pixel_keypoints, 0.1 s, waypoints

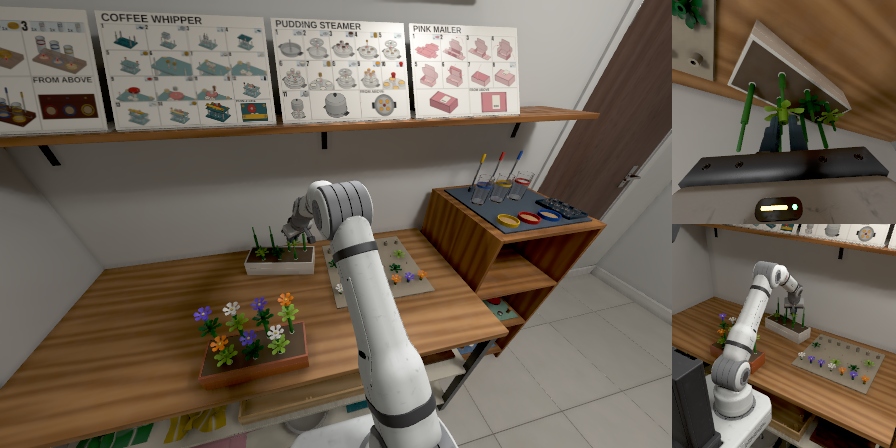R -181 62 942, -33 51 79, -73 40 -56, 12. Base. Camera 765, 0 -83 -56

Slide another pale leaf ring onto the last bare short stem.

R462500504458520500454523508 B500500500
